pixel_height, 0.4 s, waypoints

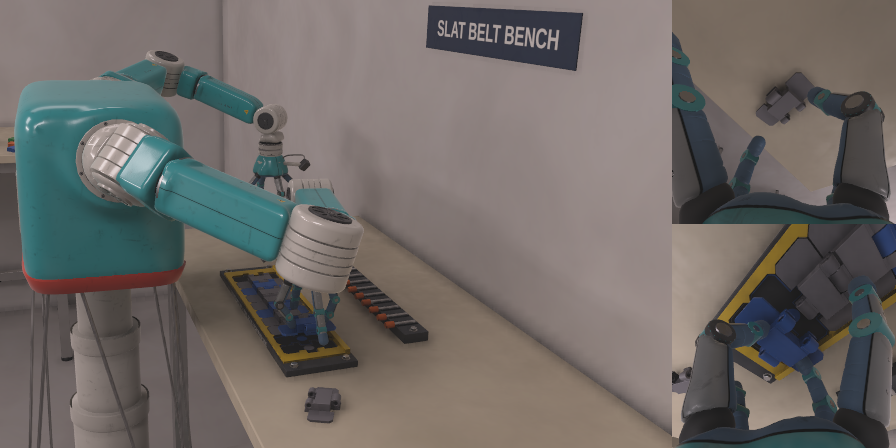R -33 533 1204, 0 100 0, 94 0 35, 37, tips 0 -26 122, 76 0 122, 0 24 122, -80 0 120. L -149 506 1855, 0 100 0, 53 0 -85, 62, tips 0 38 123, 96 0 108, 0 -37 123, -97 0 108. Base. Camera 586, 1 29 96, 100 -3 0

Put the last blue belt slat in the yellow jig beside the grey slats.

R303321050500500500485t500525486i500500500m500463476r497500498 L270203080500500500501t500499500i500500500m500499500r500500500 B500500500
